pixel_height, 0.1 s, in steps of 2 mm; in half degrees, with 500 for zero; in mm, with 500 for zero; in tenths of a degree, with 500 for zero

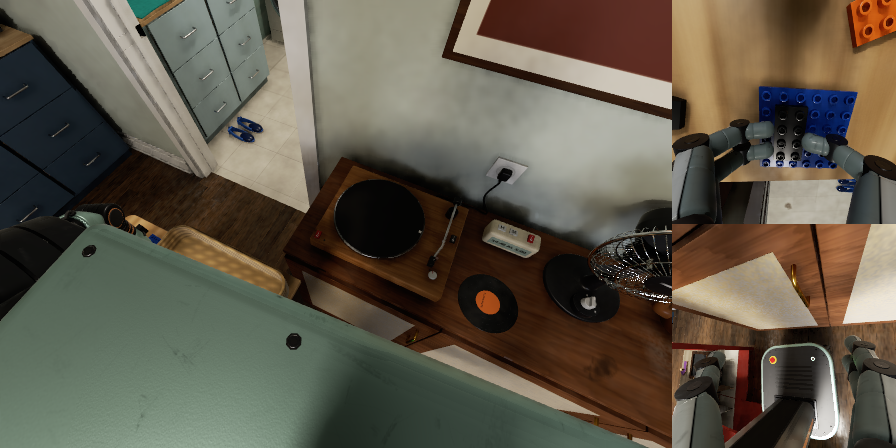R 209 904 -19, -14 81 57, 86 39 -34, 126, tips 0 -75 146, 12 74 147, -12 74 147. L -546 794 320, -2 100 2, -88 -3 48, 26, tips 0 26 128, 12 -17 128, -12 -17 128. Base. Camera 1645, 0 88 47, 100 0 0

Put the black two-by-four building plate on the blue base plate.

R409381370i500500500m500500500 L155254425500500500504t500499500i500496500m500496500 B500500500
